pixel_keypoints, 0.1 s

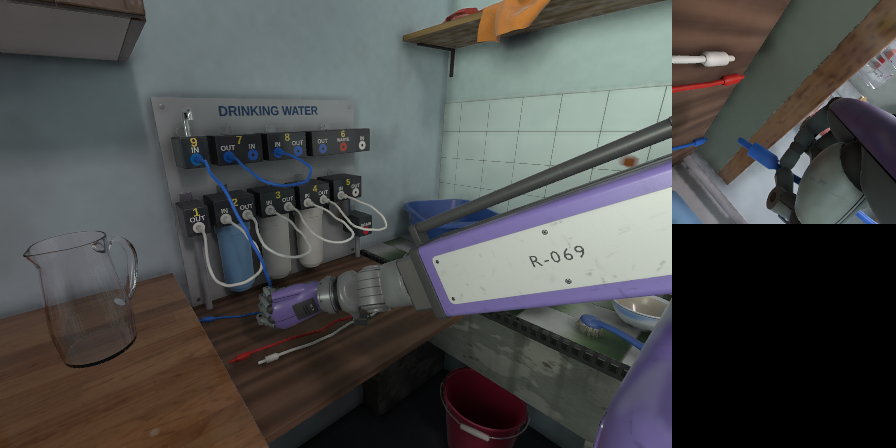R -137 150 631, -67 -14 73, -69 50 -53, 0, tips 18 40 104, 20 54 103, 7 33 70, -8 29 64, -17 31 56. Base. Camera 462, -3 -95 -31

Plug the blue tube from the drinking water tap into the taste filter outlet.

R496615528454583501447593500t504523480i505479480m500500500r500500499l500500501 B500500500
